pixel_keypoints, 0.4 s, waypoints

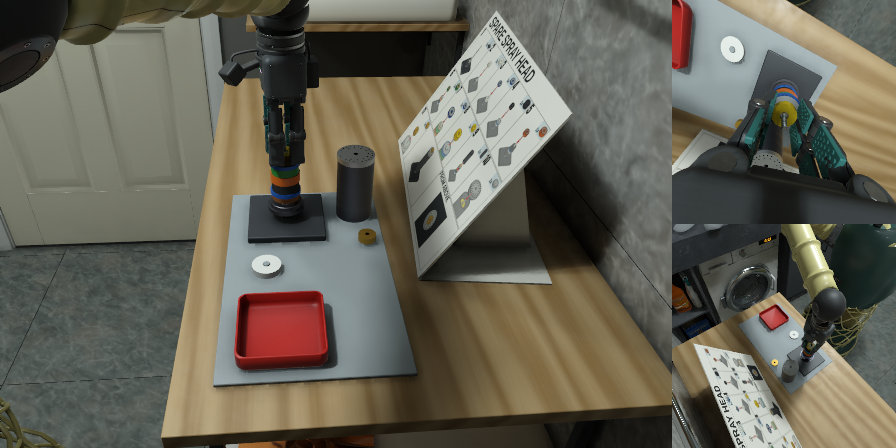R -76 -114 834, -2 81 59, -23 -58 78, 28. Camera 540, 2 -81 -59

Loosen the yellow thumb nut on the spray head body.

R445265498460387514437379484
